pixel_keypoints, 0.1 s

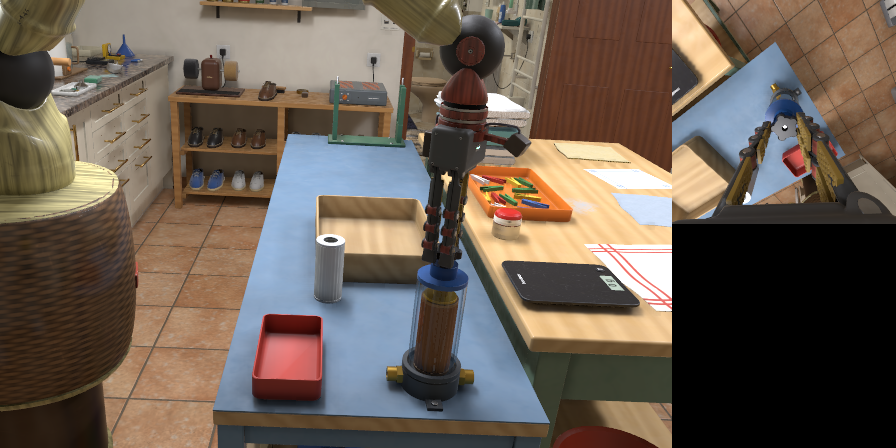R 160 30 895, -5 93 37, -52 29 -80, 41. Base. Camera 597, 5 -93 -37

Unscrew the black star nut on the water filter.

R619412499617518505598543493
